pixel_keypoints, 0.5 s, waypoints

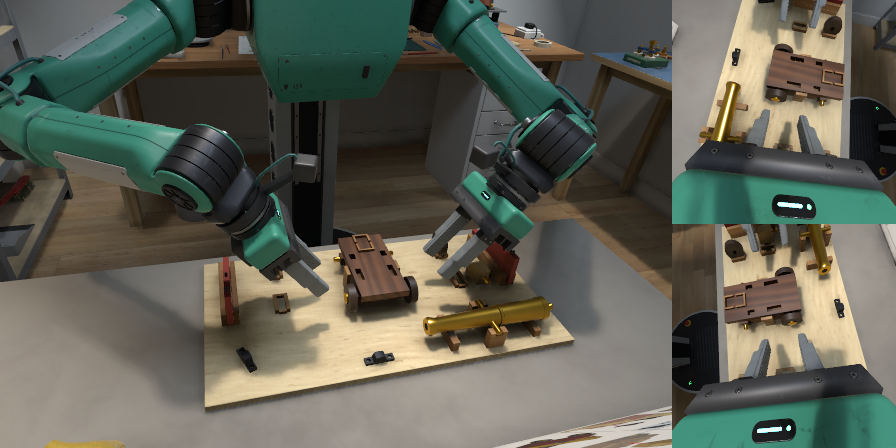R -29 66 598, 55 60 58, 24 56 -80, 42. L 149 49 639, -63 71 31, -24 -56 80, 41. Base. Camera 462, 5 -82 -57

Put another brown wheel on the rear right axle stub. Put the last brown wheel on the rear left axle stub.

R359454591416513585421558577 L678419626612484622633522619 B500500500
